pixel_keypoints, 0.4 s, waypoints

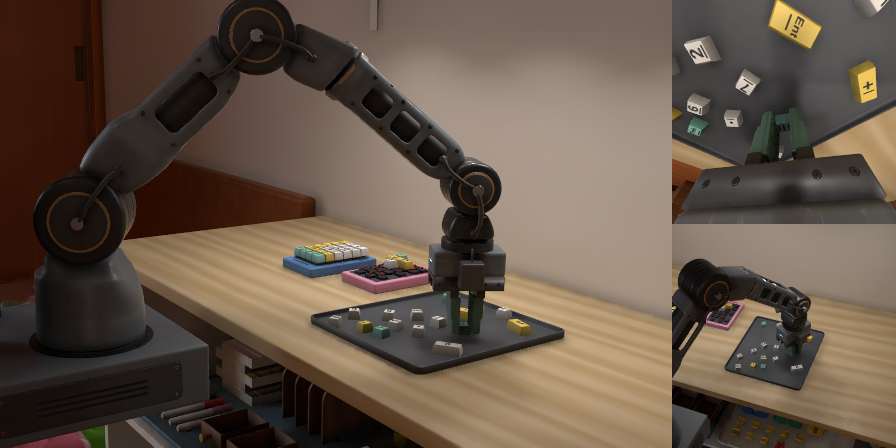R 174 133 1216, -2 98 20, 100 1 4, 17. Base. Camera 407, 2 -98 -21

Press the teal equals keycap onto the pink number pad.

R619462533603585538626589528 B500500500
